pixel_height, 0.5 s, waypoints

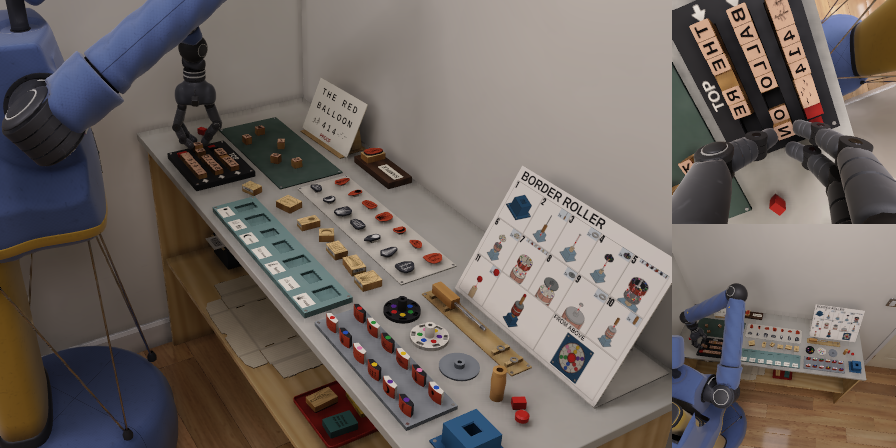R -390 1021 2137, -3 100 -5, -100 -4 -7, 13, tips 0 -19 176, 15 20 178, -15 13 176. Base. Camera 1065, 0 52 85, 100 0 0

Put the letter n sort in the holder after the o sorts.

R199141043500500500487t500505497i500491497m500501500 B500500500
